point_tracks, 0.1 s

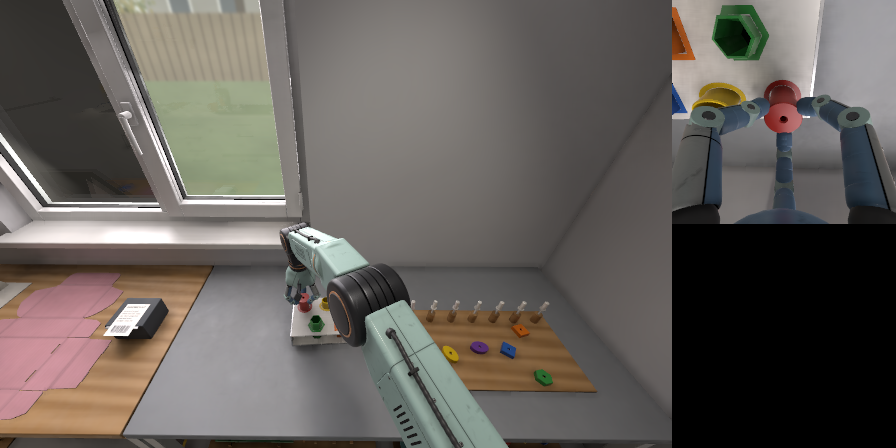R -108 242 843, 0 81 59, -89 -28 37, 33, tips 0 -25 146, 21 11 146, -21 13 146. Base. Camera 799, 0 -81 -58
0: (299.2, 271.0, 0.772)
1: (309.0, 299.5, 0.833)
2: (295.6, 293.3, 0.853)
3: (0.000, -0.025, 0.146)
4: (0.021, 0.011, 0.146)
5: (-0.021, 0.013, 0.146)
base: (0.000, 0.000, 0.000)

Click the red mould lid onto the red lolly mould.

0: (299.4, 272.4, 0.776)
1: (307.2, 299.8, 0.840)
2: (297.6, 295.3, 0.854)
3: (0.000, -0.004, 0.136)
4: (-0.006, -0.005, 0.129)
5: (0.005, -0.002, 0.130)
